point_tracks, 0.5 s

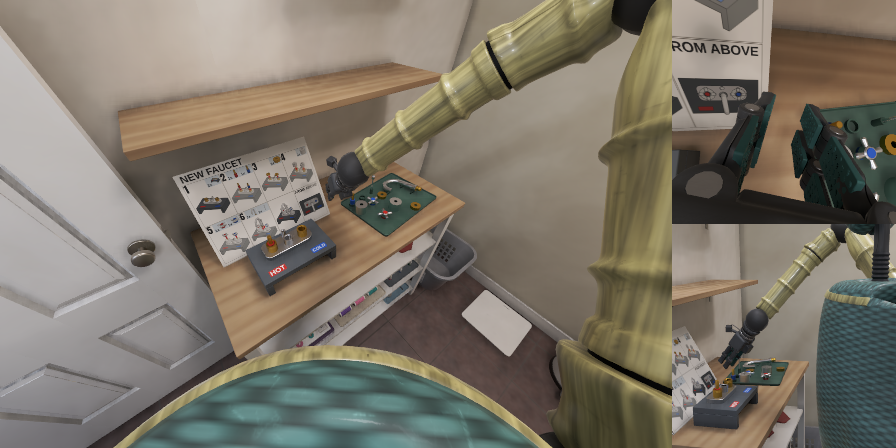R -3 -115 796, -21 10 97, 94 -24 23, 30. Base. Head 3 46. Camera 616, 0 -70 -72
0: (342.5, 181.1, 0.679)
1: (327.6, 192.2, 0.790)
2: (340.8, 189.3, 0.802)
base: (0.000, 0.000, 0.000)
head: (0.051, 0.798)

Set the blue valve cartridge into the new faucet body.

0: (358.5, 175.9, 0.747)
1: (344.8, 185.4, 0.861)
2: (357.3, 183.8, 0.869)
